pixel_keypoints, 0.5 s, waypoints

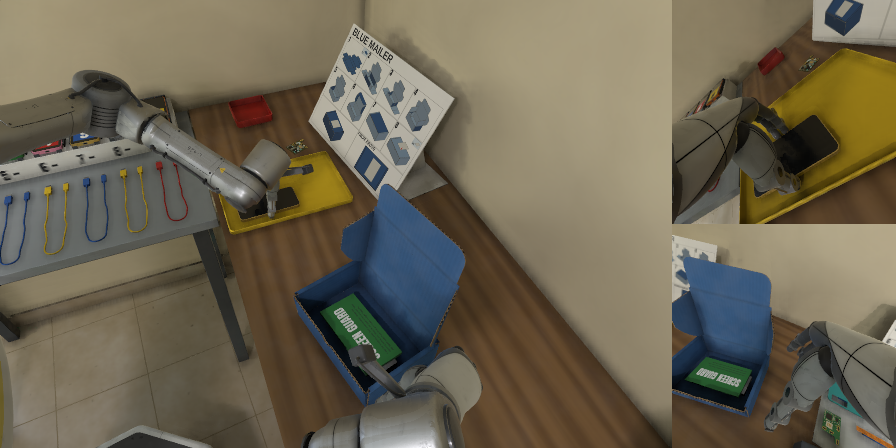R 112 212 628, -22 35 91, 86 -36 35, 74, tips 9 -10 133, 16 112 134, 7 47 80, -11 44 71. L -167 -59 1108, -3 67 74, 37 69 -62, 68, tips 11 -6 134, 26 -91 136, 7 -91 135, -11 -45 62. Base. Camera 795, -1 -68 -74

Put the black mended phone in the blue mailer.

R618718500t500500500i500499500m500500500r500500499 L424398487434472492425441485t500491500i500502500m500504500r500500500 B500500500
